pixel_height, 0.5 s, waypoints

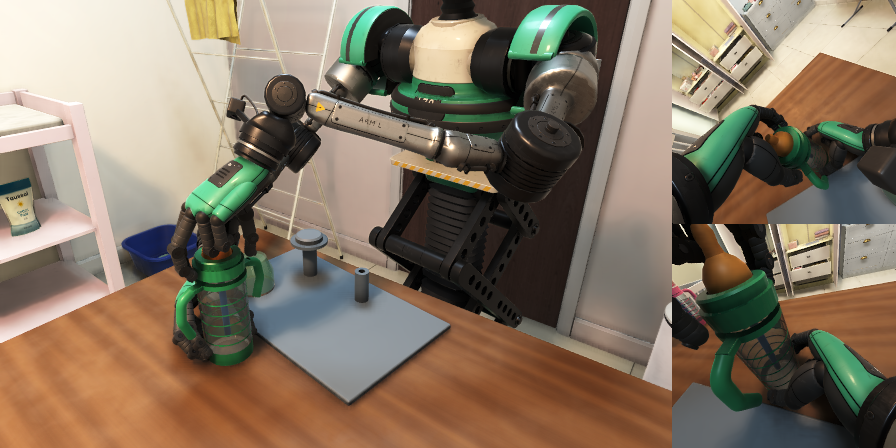R -162 438 553, 54 62 -57, -72 0 -69, 59, tips 15 10 124, 24 84 126, 6 84 125, -11 42 56, -22 42 51. L -157 304 551, -1 100 2, 78 0 62, 73, tips 15 -3 125, 24 -91 125, 6 -91 126, -10 -40 64, -22 -40 57. Base. Camera 461, 0 42 91, 100 1 0

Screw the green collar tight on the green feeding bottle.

R226337023500500500486t502538492i498480498m500481496r500500500l501500501 L217257157500392499485t500492500i500510500m500510500r500500502l501500503 B500501500
